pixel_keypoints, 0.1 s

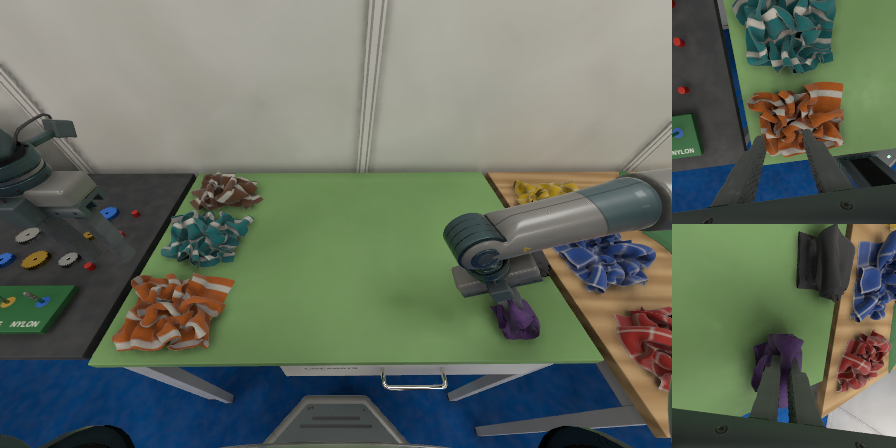R 378 170 534, 63 55 55, 77 -37 -51, 10. L -407 53 446, -1 66 75, 100 0 1, 50. Base. Head 0 48. Camera 1366, 0 -67 -75

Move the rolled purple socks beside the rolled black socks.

R646586527661620514672617519 L218471500293542500254543500 B500500500
